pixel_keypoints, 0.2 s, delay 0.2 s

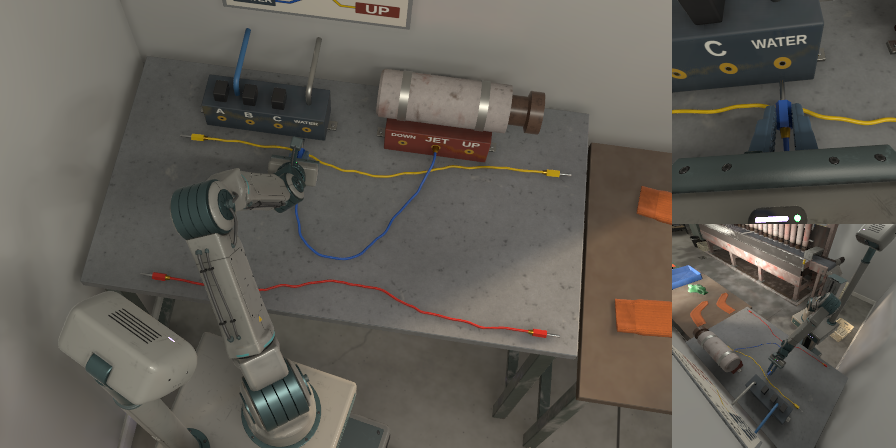R -85 -163 2076, 12 -43 89, 99 15 -6, 16. Base. Camera 2743, -1 -41 -91

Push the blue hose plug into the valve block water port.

R456417503461388503469390503 B500500500
